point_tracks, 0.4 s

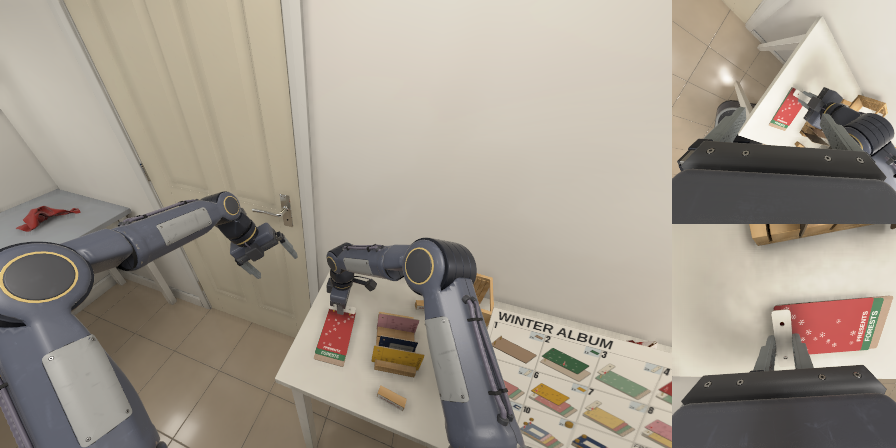R 18 268 850, 0 79 61, -25 59 -77, 23. L -168 111 727, 41 65 64, 87 -48 -7, 108. Base. Camera 774, 0 -79 -61
0: (341.2, 281.5, 0.776)
1: (342.2, 300.3, 0.866)
2: (339.1, 311.3, 0.833)
10: (247.3, 236.4, 0.649)
11: (294.3, 251.9, 0.722)
12: (254.7, 273.7, 0.731)
base: (0.000, 0.000, 0.000)

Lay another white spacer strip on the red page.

0: (341.3, 283.3, 0.779)
1: (342.0, 303.0, 0.866)
2: (339.6, 311.5, 0.841)
10: (247.3, 236.3, 0.649)
11: (294.3, 251.9, 0.722)
12: (254.7, 273.7, 0.731)
